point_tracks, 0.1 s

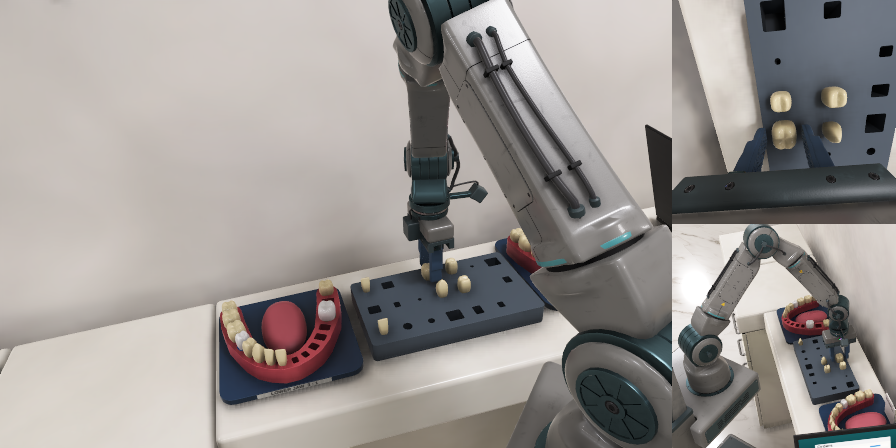R 177 80 932, 11 85 52, 20 50 -84, 42. Base. Camera 627, -11 -85 -52
0: (428.5, 211.0, 0.869)
1: (423.4, 256.6, 0.958)
2: (435.5, 275.5, 0.905)
base: (0.000, 0.000, 0.000)

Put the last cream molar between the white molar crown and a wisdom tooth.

0: (428.6, 213.5, 0.871)
1: (423.5, 258.7, 0.961)
2: (435.5, 277.7, 0.908)
